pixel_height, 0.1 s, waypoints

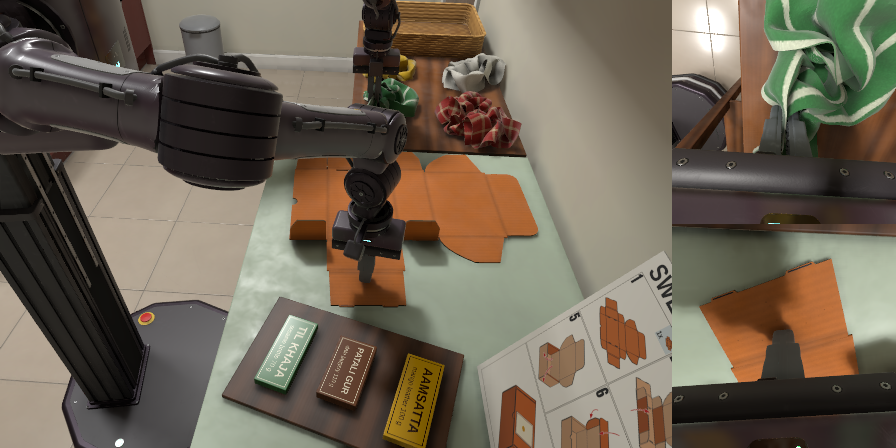R 61 626 551, 1 100 1, -97 1 23, 0. L 104 588 1116, 0 100 -1, 100 0 -6, 4. Base. Camera 641, 1 68 74, 100 -1 0

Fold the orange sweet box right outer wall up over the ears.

R363278006499500501501 L373097053501500500496 B500500500
